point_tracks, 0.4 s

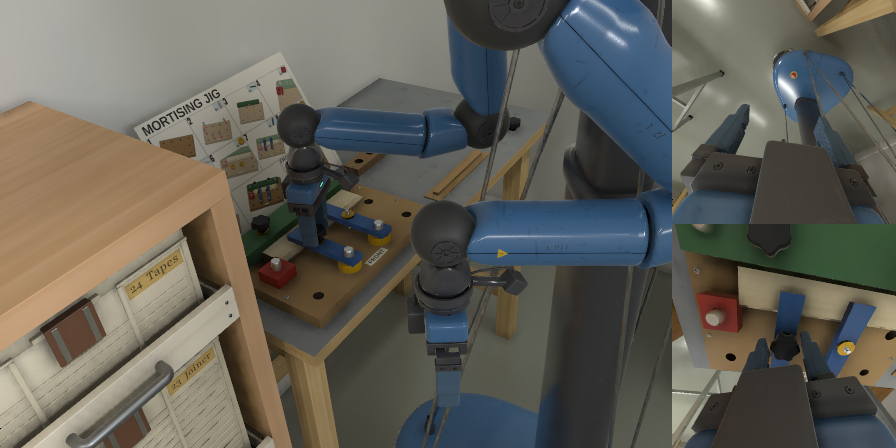R -39 14 1220, 11 80 58, 31 -58 75, 46. L 146 191 863, 11 81 58, 6 -59 81, 94. Base. Camera 1596, -11 -81 -58
0: (306.0, 176.5, 1.150)
1: (308.4, 240.7, 1.195)
2: (320.1, 219.9, 1.245)
10: (443.0, 299.2, 0.793)
11: (440.6, 334.2, 0.909)
12: (447.4, 399.7, 0.817)
base: (0.000, 0.000, 0.000)

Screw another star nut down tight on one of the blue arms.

0: (306.1, 176.6, 1.150)
1: (324.5, 237.9, 1.197)
2: (304.7, 222.9, 1.243)
10: (442.9, 299.3, 0.793)
11: (440.6, 334.3, 0.908)
12: (447.4, 399.7, 0.817)
